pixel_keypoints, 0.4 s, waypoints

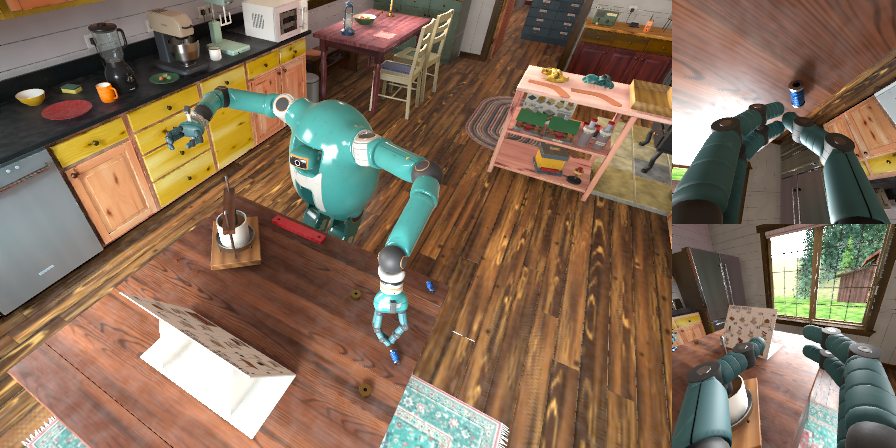R -526 -269 1237, -5 66 -75, -100 -7 0, 40, tips 0 -29 146, 12 28 147, -12 28 147. L 147 314 1008, 1 96 30, 100 -2 1, 0, tips 0 7 146, 12 -8 147, -12 -6 147. Base. Camera 1898, 3 -74 -67

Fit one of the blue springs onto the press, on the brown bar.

R357354499354381500335379500t500500500i500500500m500500500 L554610500562668501543668500t500520500i500482500m500481500 B500500500
